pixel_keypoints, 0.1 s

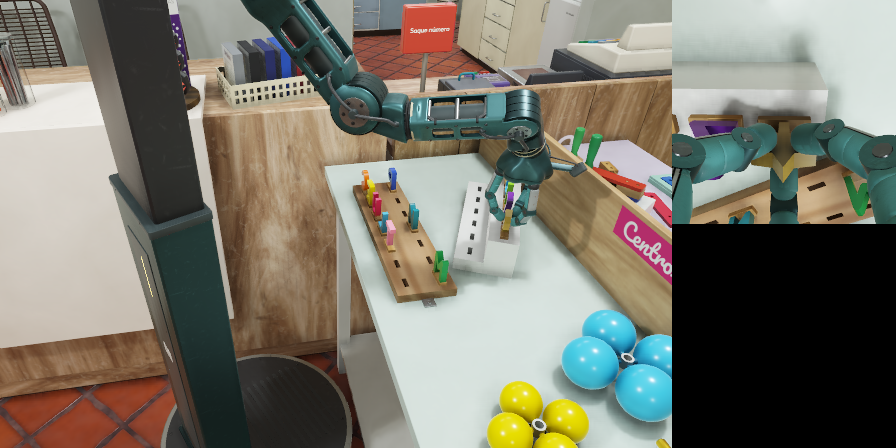R 345 -17 991, -2 81 58, -73 39 -56, 14, tips 0 -14 152, 12 7 151, -15 9 152. Base. Camera 677, -1 -83 -56

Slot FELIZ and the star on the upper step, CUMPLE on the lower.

R687406500676483496670489504t500499500i500500500m503498498 B500500500
